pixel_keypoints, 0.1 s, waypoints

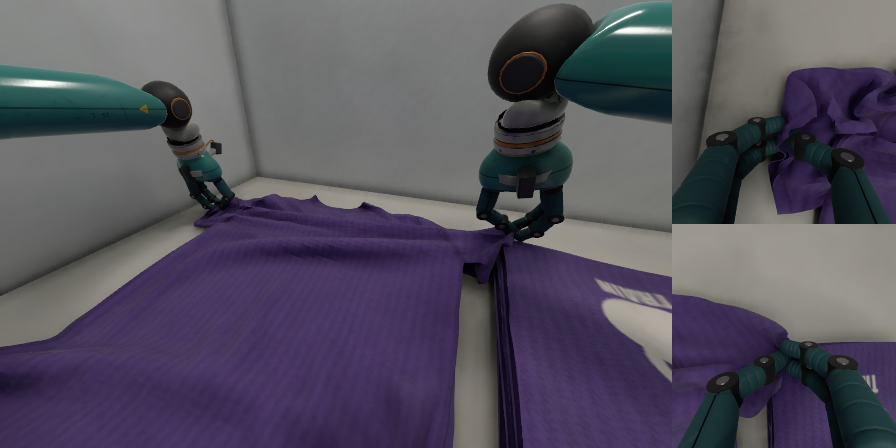R 279 6 350, 40 68 61, 84 -1 -54, 0, tips 0 -5 143, 12 5 145, -12 6 146. L -290 -46 557, -1 66 75, 97 18 -15, 0, tips 0 5 142, 12 -7 144, -12 -6 144. Base. Head 10 30. Camera 259, 0 -87 -50

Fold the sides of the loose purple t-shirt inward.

R686407497667504501687505494t500510495i500492496m500491496 L361406496388470495378467497t500478486i500520490m500518491 B499500500 E500500
